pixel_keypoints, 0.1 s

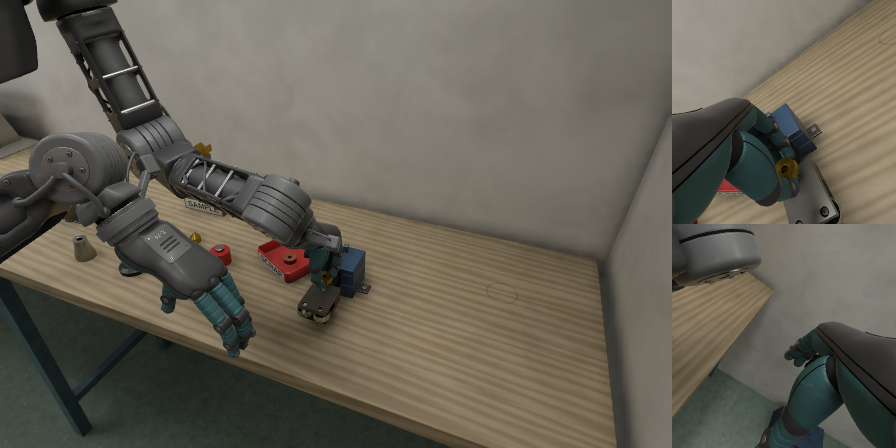R -161 117 540, 1 83 56, 92 22 -34, 96, tips 15 -12 123, 21 106 124, 4 106 125, -13 107 122. L -20 92 768, 1 83 55, -40 51 -76, 21, tips 15 -29 124, 23 -64 125, 6 -65 125, -10 -43 56. Base. Camera 597, -1 -83 -56

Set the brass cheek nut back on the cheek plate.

L486496504485587511490574497t502487496i499505499m500507498r500500500 B500500500
